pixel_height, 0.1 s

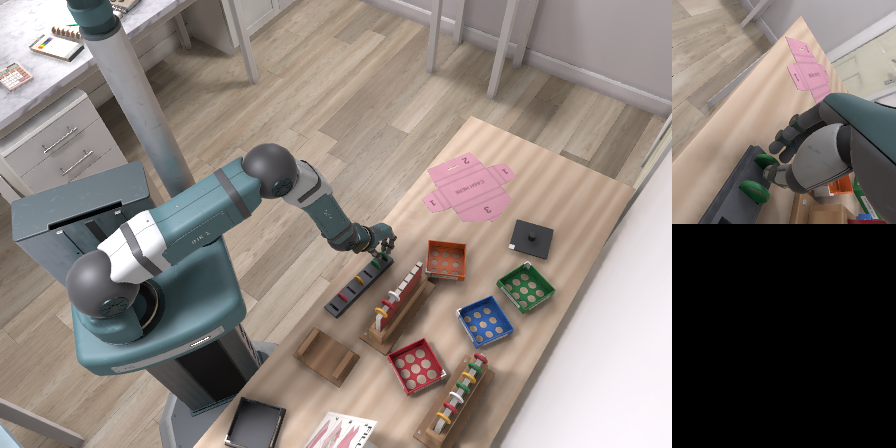R 45 1241 733, 16 98 -11, 69 -3 73, 12, tips 15 33 125, 23 60 126, 6 60 126. Base. Camera 1285, -6 83 56, 100 7 0

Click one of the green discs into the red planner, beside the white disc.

R381252039500499500488t500506500i500494500m500494500 B500500500
